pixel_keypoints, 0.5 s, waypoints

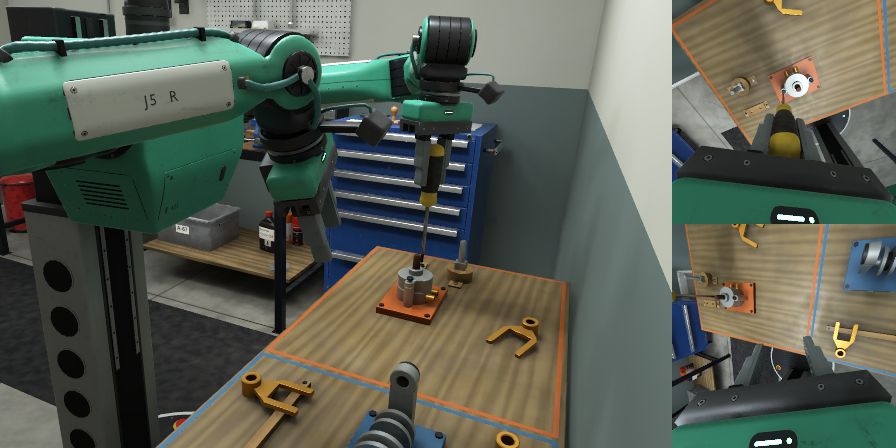R -11 12 606, 23 76 60, -17 64 -75, 52. L 154 -77 825, -6 95 32, -85 12 -51, 29. Base. Camera 398, 4 -95 -32

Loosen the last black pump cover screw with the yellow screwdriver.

R462387500 L601328506589440511595437498 B500500500
